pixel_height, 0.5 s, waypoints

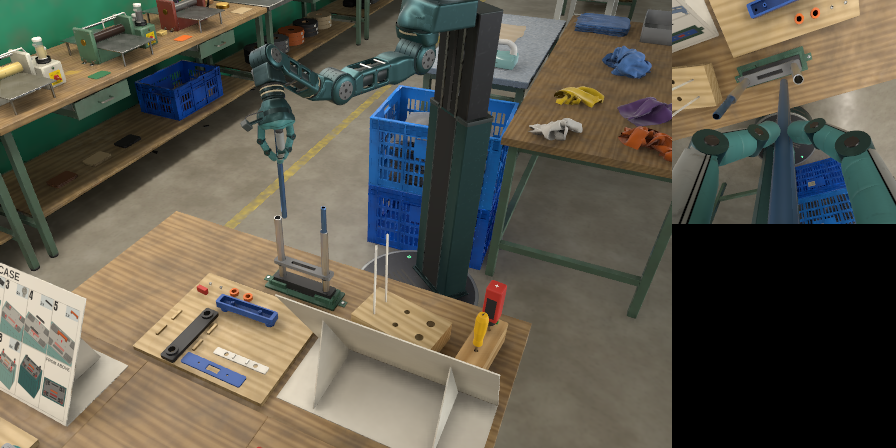R -160 702 1278, 0 100 0, -27 0 96, 9, tips 0 -13 152, 11 6 152, -12 7 152. Base. Camera 1166, -1 59 81, 100 2 0

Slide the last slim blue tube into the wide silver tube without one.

R270156451500500500491t500510495i487492492m513490492 B500500500
